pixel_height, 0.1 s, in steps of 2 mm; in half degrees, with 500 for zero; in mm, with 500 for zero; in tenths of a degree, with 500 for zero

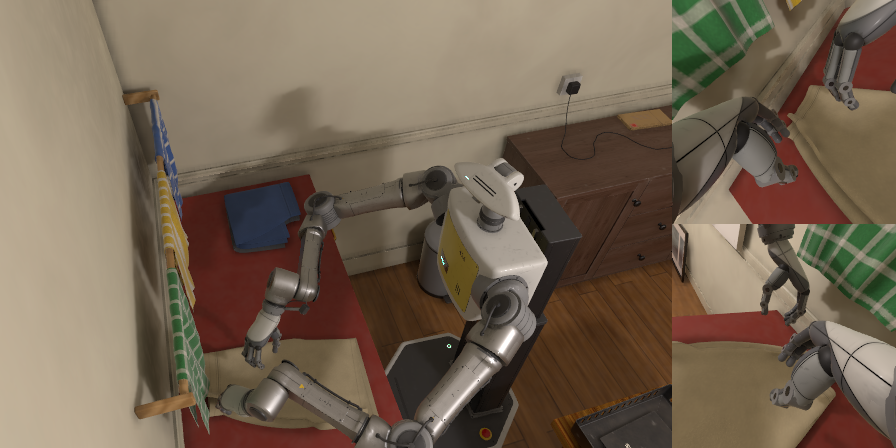R -191 1407 766, 6 99 -15, -65 -7 -75, 46, tips 13 20 134, 25 82 135, 6 82 135, -12 83 132. L -243 1408 615, 4 100 9, 93 0 -38, 46, tips 13 -19 134, 25 -82 135, 6 -82 135, -11 -83 132. Base. Camera 2328, 0 74 68, 100 0 0

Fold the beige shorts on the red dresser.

R254351457500512498499t500500500i500501500m500500500r500501500 L237400456503489500499t500500500i500499500m500500500r500500500
